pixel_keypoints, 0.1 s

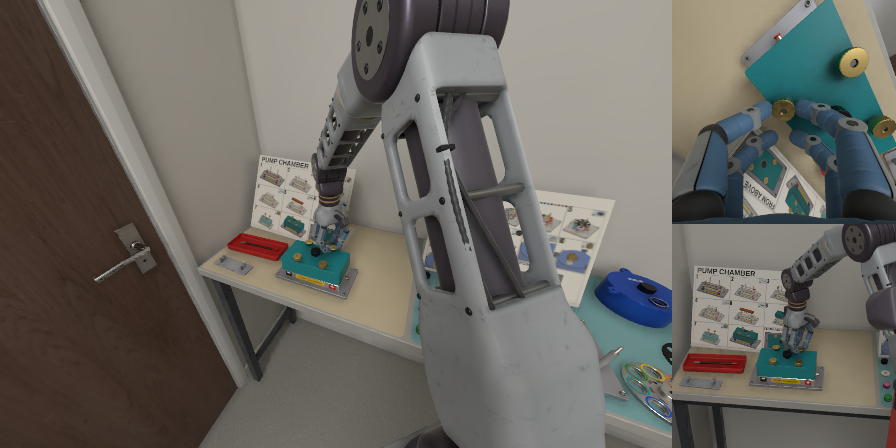R -18 64 717, 0 84 55, -84 30 -45, 21, tips 18 -19 147, 18 19 147, -18 13 146, -18 -15 146. Base. Head -18 33. Camera 541, 0 -84 -54

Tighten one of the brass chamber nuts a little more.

R493480500497526495490531506t500522489i500468483m500474485r500526486 B500500500 E501500
